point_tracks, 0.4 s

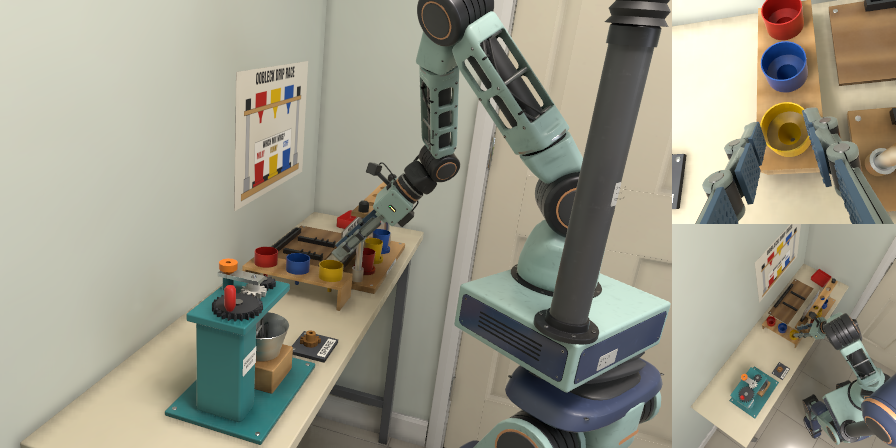R 18 50 1311, -69 64 35, 16 -33 93, 38. Camera 621, 7 -94 -34
0: (382.2, 210.4, 1.270)
1: (341.2, 250.5, 1.284)
2: (345.1, 240.8, 1.338)

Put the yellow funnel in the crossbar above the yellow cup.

0: (382.3, 212.6, 1.271)
1: (341.4, 252.7, 1.286)
2: (345.3, 243.0, 1.340)
